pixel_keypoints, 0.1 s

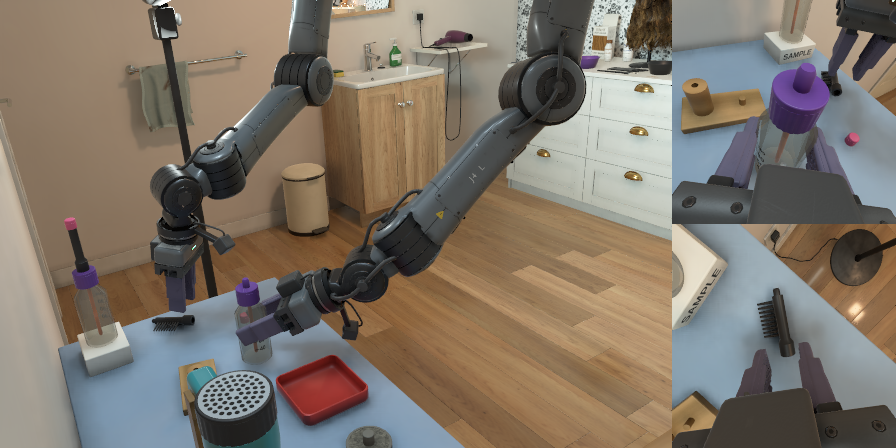R -272 132 1033, -7 90 44, 17 -42 89, 31. L -134 160 926, -86 42 30, 13 -39 91, 49. Base. Camera 555, -8 -92 -39

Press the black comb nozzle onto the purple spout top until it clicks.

R344519503341620501352598501 L479605500420633496411665504 B500500500
